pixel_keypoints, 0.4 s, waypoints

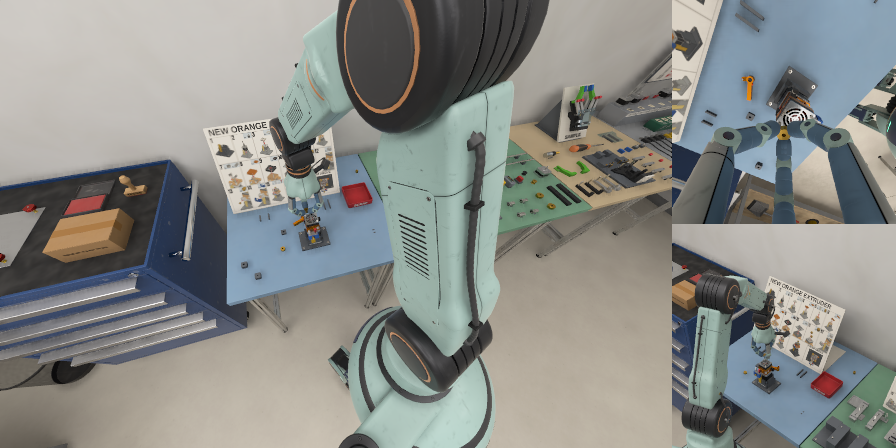R -89 -45 669, 0 57 82, 30 78 -54, 10, tips 0 -14 146, 11 7 146, -12 7 146. Base. Camera 678, 0 -58 -82

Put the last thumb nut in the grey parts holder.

R481435494485474491484483499t500506497i493496496m507496497 B500500500
